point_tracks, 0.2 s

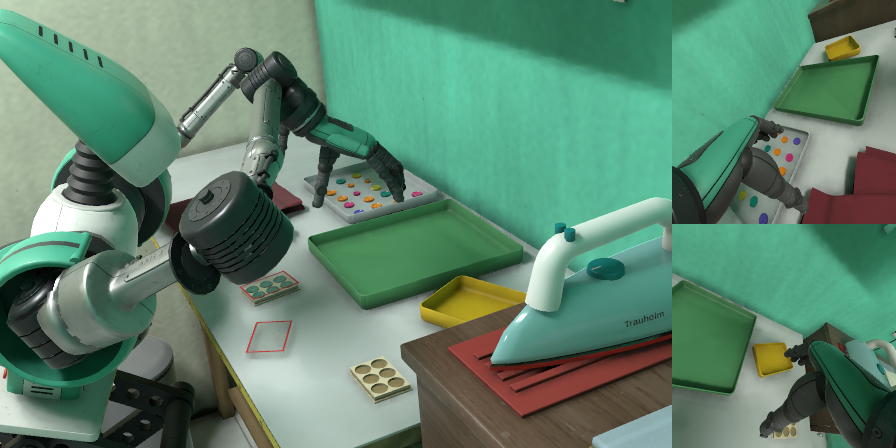R 31 -43 1266, 11 90 41, 99 -14 3, 96, tips 15 -12 123, 21 106 124, 4 106 125, -13 107 122, -28 104 102. L -59 -142 1719, 12 96 26, -94 2 35, 96, tips 15 12 123, 21 -106 124, 4 -106 125, -13 -107 122, -28 -104 102. Base. Camera 1505, -11 -90 -41
0: (347.3, 117.4, 1.216)
1: (317.5, 199.4, 1.264)
2: (394.2, 188.8, 1.267)
3: (0.015, -0.012, 0.123)
4: (0.021, 0.106, 0.124)
5: (0.004, 0.106, 0.125)
6: (-0.013, 0.107, 0.122)
7: (-0.028, 0.104, 0.102)
10: (298.2, 94.0, 1.687)
11: (279.9, 154.4, 1.739)
12: (332.8, 151.4, 1.698)
13: (0.015, 0.012, 0.123)
14: (0.021, -0.106, 0.124)
15: (0.004, -0.106, 0.125)
16: (-0.013, -0.107, 0.122)
17: (-0.028, -0.104, 0.102)
base: (0.000, 0.000, 0.000)

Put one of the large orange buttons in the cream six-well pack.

0: (347.3, 117.4, 1.216)
1: (317.5, 199.3, 1.264)
2: (394.2, 188.8, 1.267)
10: (311.4, 96.2, 1.678)
11: (293.8, 156.3, 1.735)
12: (344.9, 154.5, 1.684)
